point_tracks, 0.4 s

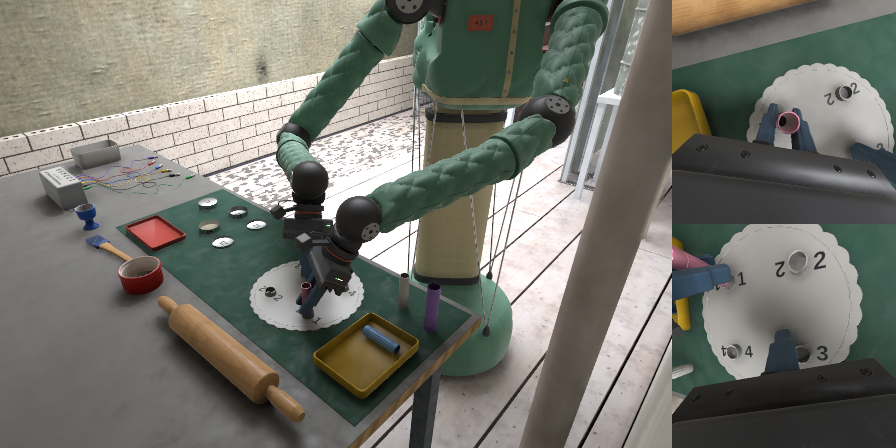R -66 108 995, -3 100 1, -82 -3 57, 0. L -63 160 873, -51 81 29, -26 -47 85, 19. Camera 595, -2 -87 -49
0: (307.2, 217.9, 0.994)
1: (309.2, 271.3, 0.989)
2: (302.3, 270.5, 1.001)
10: (334.0, 255.9, 0.838)
11: (301.3, 297.3, 0.889)
12: (305.2, 309.7, 0.856)

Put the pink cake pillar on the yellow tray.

0: (307.5, 219.9, 0.996)
1: (309.6, 273.1, 0.992)
2: (302.7, 272.3, 1.004)
10: (334.0, 253.9, 0.835)
11: (302.1, 298.5, 0.879)
12: (304.1, 304.8, 0.862)
